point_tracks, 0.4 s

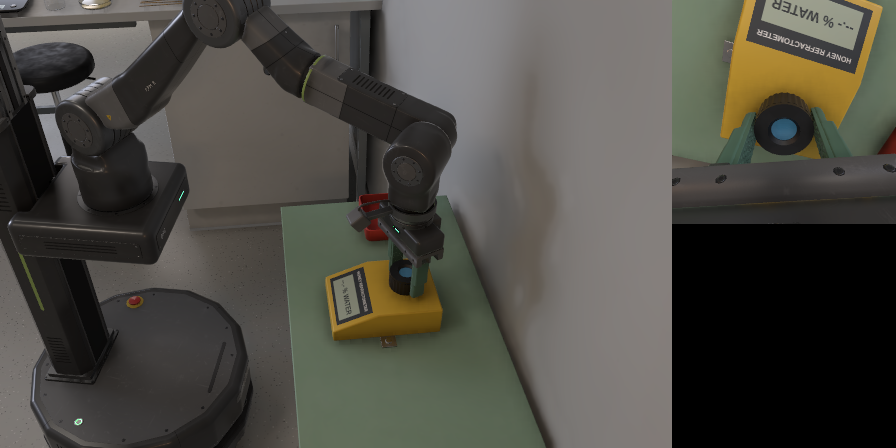R 111 83 1065, 0 77 63, -46 -56 68, 53. Camera 1648, 0 -77 -63
0: (410.3, 216.4, 0.989)
1: (417.7, 290.2, 1.041)
2: (393.1, 261.9, 1.090)

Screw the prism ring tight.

0: (410.9, 216.0, 0.989)
1: (422.8, 295.5, 1.031)
2: (389.4, 256.4, 1.099)
